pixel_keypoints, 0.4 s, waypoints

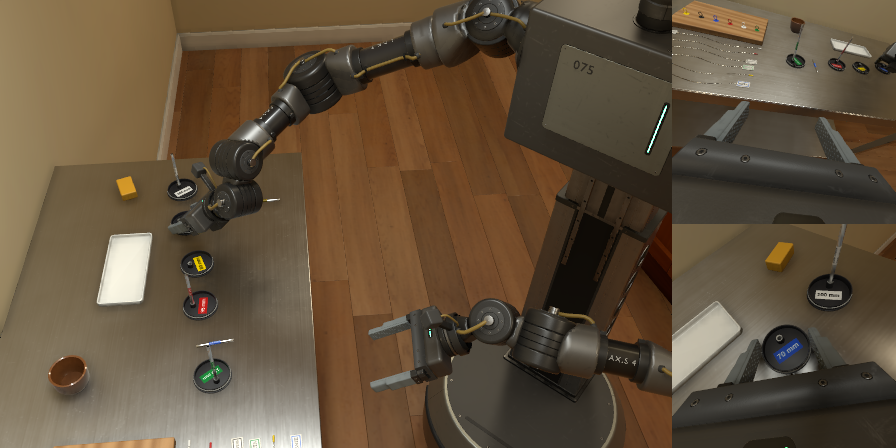R -330 -13 1506, -66 18 73, 50 -62 61, 66. L 71 227 1156, -87 35 36, 1 -71 70, 93. Camera 1961, -1 -70 -71

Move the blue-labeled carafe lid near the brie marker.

R398481466353529455367490458 L606669500
